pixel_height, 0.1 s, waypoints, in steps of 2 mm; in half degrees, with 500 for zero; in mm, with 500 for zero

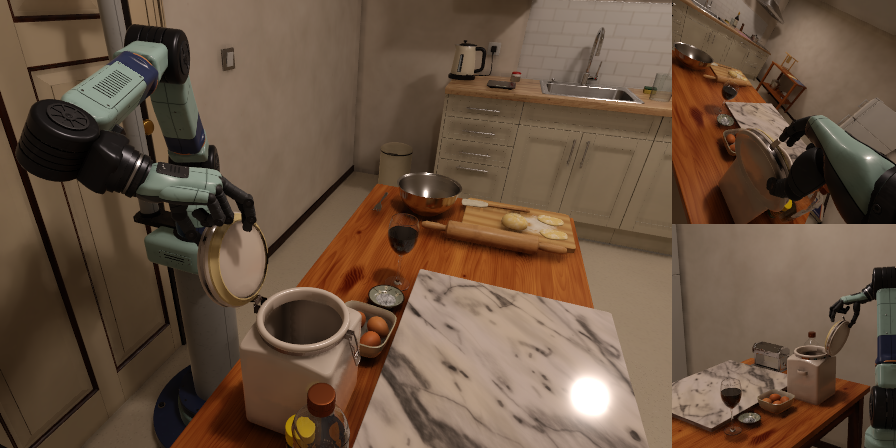R -163 324 568, 32 94 13, 92 -34 21, 58, tips 15 12 125, 24 85 125, 6 85 125, -10 40 66, -22 39 59. Camera 1410, 2 48 88, 100 -3 0

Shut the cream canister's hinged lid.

R236229546499500517498t500502500m500500500r500500499l500500499
